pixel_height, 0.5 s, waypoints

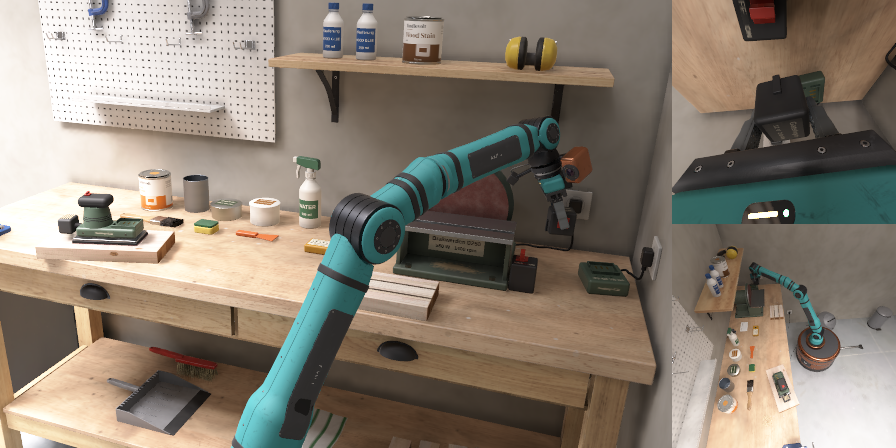R 570 507 1472, 37 93 -5, 15 0 99, 57. Camera 698, 1 34 94, 100 -2 0

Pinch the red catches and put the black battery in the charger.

R603236136500500499490
